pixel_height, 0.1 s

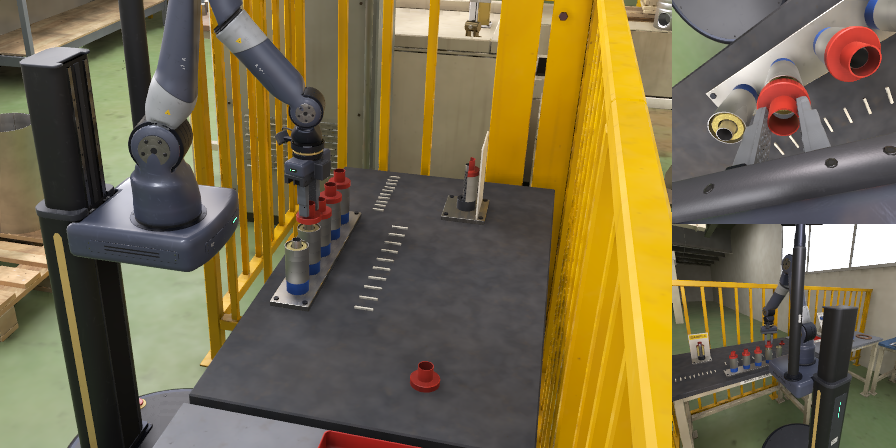R -56 742 1542, 0 100 0, 51 0 86, 28. Base. Camera 908, 0 45 89, 100 0 0

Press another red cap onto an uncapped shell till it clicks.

R308212152500500500473 B500500500
